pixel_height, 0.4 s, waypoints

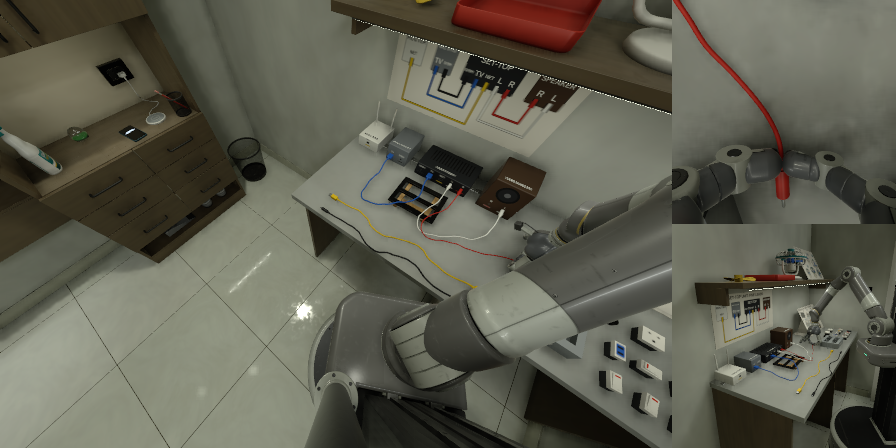R 626 733 287, 2 100 2, 79 -3 61, 0, tips 0 -14 158, 30 114 166, 0 9 160, -30 115 166. Base. Camera 740, 0 86 51, 100 0 0

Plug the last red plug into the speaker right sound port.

R520259030t500501499i500496503m500497498r500502498
